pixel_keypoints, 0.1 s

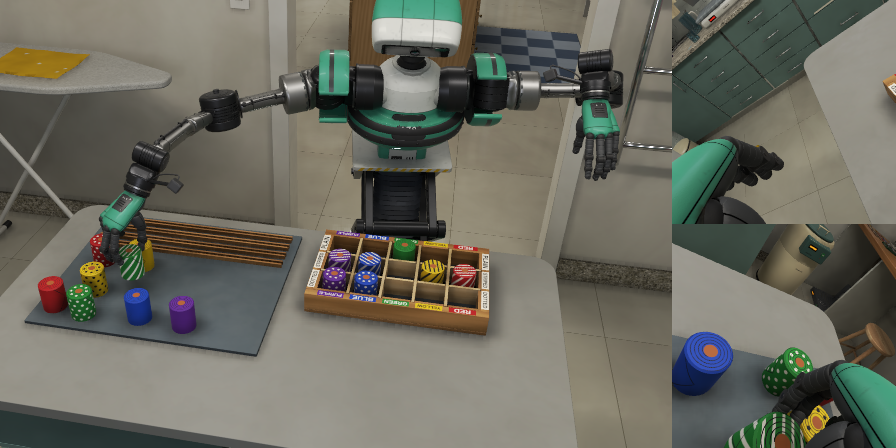R -463 64 1602, -2 83 55, -63 42 -65, 46, tips 15 14 124, 24 75 125, 6 74 125, -10 40 61, -21 40 55. L 558 -141 1621, -2 83 55, 0 -55 83, 96, tips 15 12 123, 21 -106 124, 4 -106 125, -13 -107 122, -28 -104 102. Base. Camera 1057, 2 -83 -55

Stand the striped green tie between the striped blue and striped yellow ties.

R293449485309511483291525488t501514498i499493499m500493498r500500498l500500499 L756332500 B500500500
